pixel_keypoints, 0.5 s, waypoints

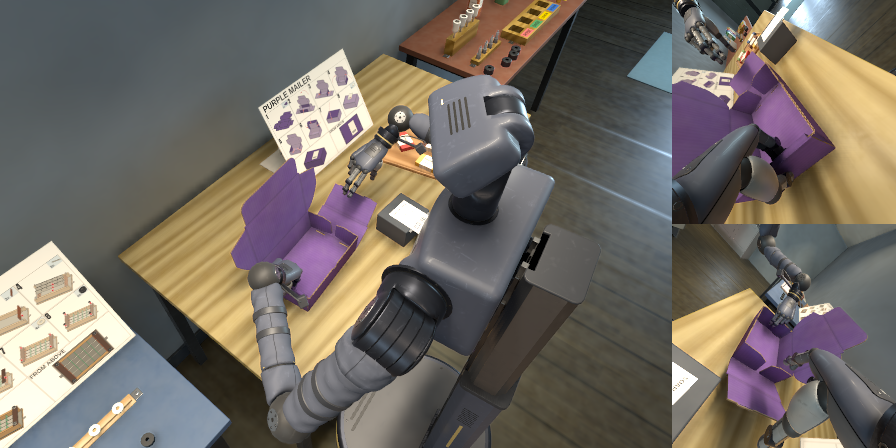R 73 -117 1394, -26 64 72, -65 44 -62, 96, tips 15 -12 123, 23 106 124, 7 107 126, -10 40 66, -22 39 59. L -136 182 1287, -20 59 78, -53 61 -59, 3, tips 14 -37 122, 22 -55 124, 7 -55 123, -10 -43 56, -22 -41 51. Base. Camera 1161, 0 -63 -78

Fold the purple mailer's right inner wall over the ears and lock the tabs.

R547382537541420524525432543t500524501i500474501m500475499r500500499l500500500 L455566506448603507452598503t505471487i498513495m498511494r500500500l500500500 B500500500
